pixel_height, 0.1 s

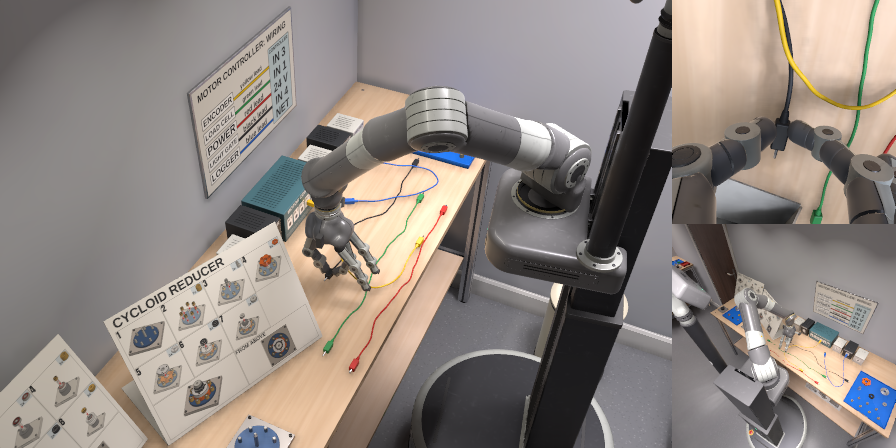R -25 1284 1244, 4 100 -3, 93 -4 -35, 8, tips 0 -19 175, 30 101 174, 0 13 177, -30 98 175. Camera 1346, -1 68 74, 100 1 0

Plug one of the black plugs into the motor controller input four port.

R333257070497518497492t500517493i500496502m500476489r500497502
